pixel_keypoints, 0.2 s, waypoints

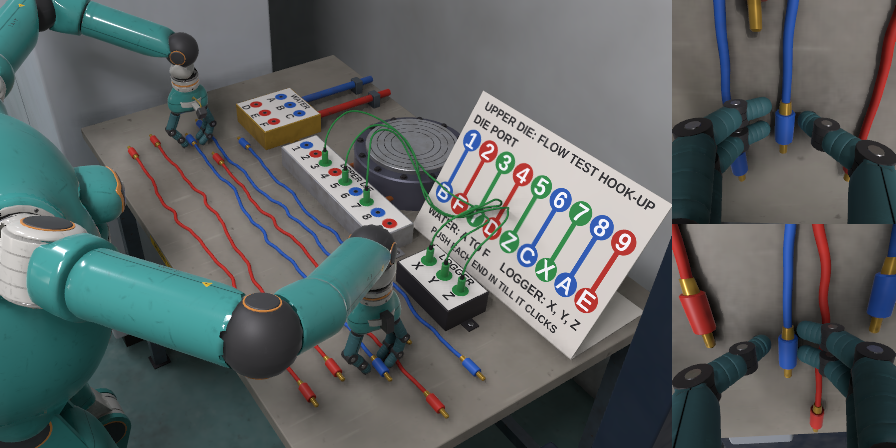R 65 224 1219, 6 80 60, 85 -35 39, 21, tips 0 -20 145, 12 19 146, -12 19 146. L -333 -198 1726, -3 72 69, -86 33 -39, 22, tips 0 21 145, 12 -18 146, -12 -19 147. Base. Camera 1830, 0 -77 -64

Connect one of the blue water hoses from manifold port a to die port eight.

R536624502529711503548697501t500500500i500500500m500500500 L351310501349378502364372501t500498500i500499501m500502500 B500500500
